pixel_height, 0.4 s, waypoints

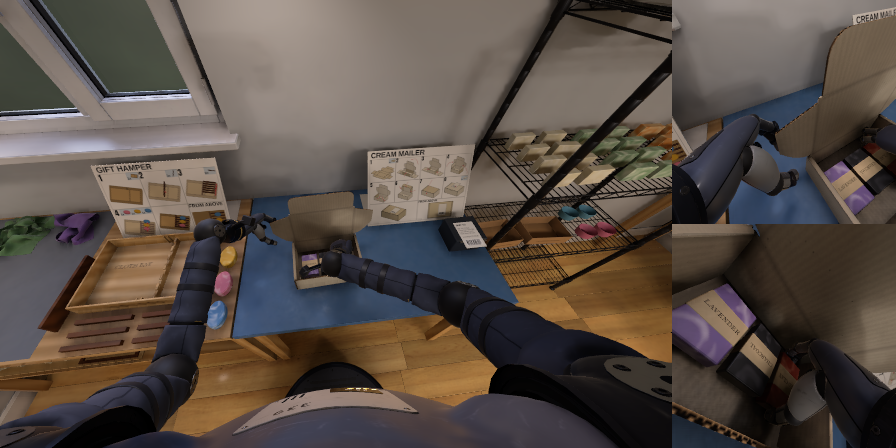R 30 735 405, 33 94 6, -16 -1 99, 76, tips 13 1 124, 23 92 125, 6 93 125, -10 43 56, -22 42 51. L -205 620 435, 50 86 0, -1 1 -100, 36, tips 15 -21 124, 23 -72 125, 6 -72 125, -10 -40 66, -21 -39 59. Base. Head -5 52. Camera 754, 0 79 62, 100 0 0

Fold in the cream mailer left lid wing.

R343261007499500500485t503529498i500487501m499488499r500500500l501499501 L275241132499500500501t500500500i500501500m500500500r500500500l500500500
